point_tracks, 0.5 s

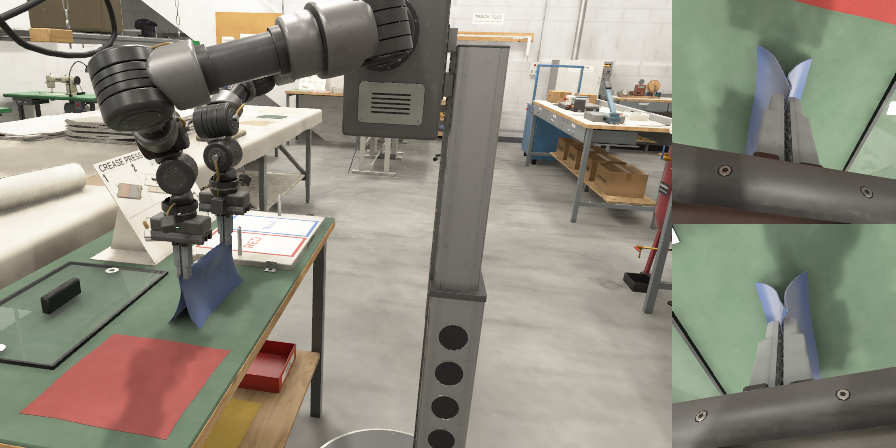R -268 38 1255, -4 95 31, 98 10 -18, 3. L -313 100 1064, -3 95 32, -98 -9 18, 3. Base. Camera 553, 3 -95 -31
0: (223.4, 190.9, 1.217)
1: (220.4, 238.1, 1.257)
2: (229.1, 239.1, 1.253)
10: (179.6, 215.8, 1.026)
11: (178.1, 270.6, 1.066)
12: (188.3, 271.8, 1.062)
base: (0.000, 0.000, 0.000)

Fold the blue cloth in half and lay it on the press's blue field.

0: (237.3, 146.2, 1.167)
1: (234.3, 196.7, 1.209)
2: (243.4, 198.2, 1.199)
10: (173.4, 161.5, 0.989)
11: (172.8, 220.0, 1.032)
12: (182.9, 221.9, 1.022)
